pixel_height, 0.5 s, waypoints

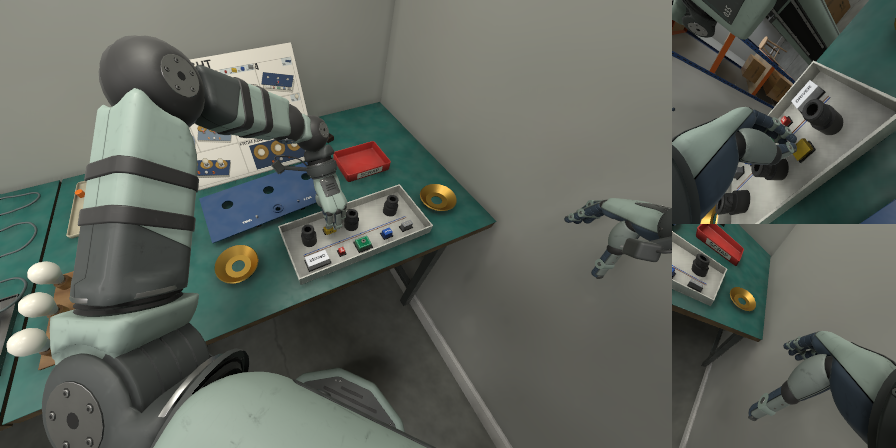R 392 354 217, 0 100 0, 15 0 99, 81, tips 13 -10 103, 18 89 104, 3 90 105, -11 90 102. L -17 503 370, 0 100 0, -46 0 89, 0, tips 13 -39 103, 20 -49 105, 5 -50 105, -9 -34 54. Base. Head 22 54. Camera 546, 0 81 58, 100 0 0

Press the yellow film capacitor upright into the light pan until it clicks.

R585242192 L330215062500490500500t500497499i499508499m500508499r500500502 B500500500
